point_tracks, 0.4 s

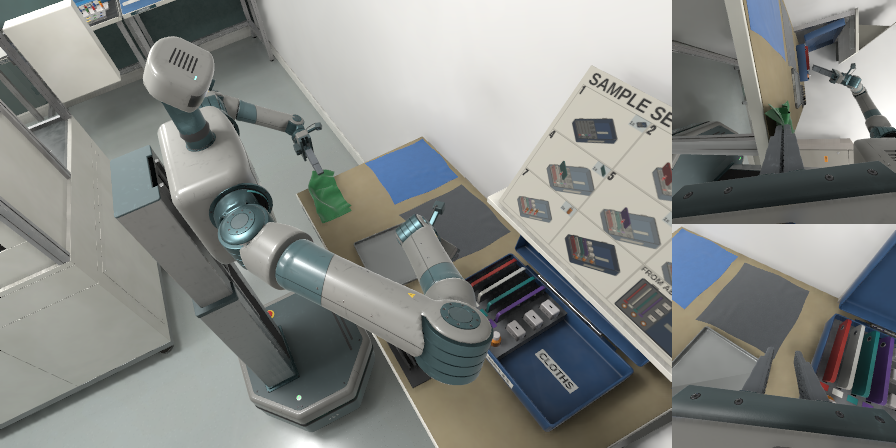R 310 79 1128, 51 22 83, 69 48 -54, 38. L -60 -195 1531, 43 80 -42, -7 -44 -90, 2. Base. Camera 1078, -18 -62 -77
0: (432.9, 243.5, 1.028)
1: (437.6, 245.8, 1.143)
2: (454.8, 256.6, 1.112)
10: (306.6, 148.6, 1.582)
11: (318.8, 169.8, 1.521)
12: (319.4, 173.1, 1.541)
base: (0.000, 0.000, 0.000)

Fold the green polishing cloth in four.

0: (433.0, 243.5, 1.028)
1: (437.6, 245.8, 1.143)
2: (454.8, 256.6, 1.112)
10: (306.7, 141.9, 1.533)
11: (318.8, 167.7, 1.493)
12: (319.0, 170.2, 1.517)
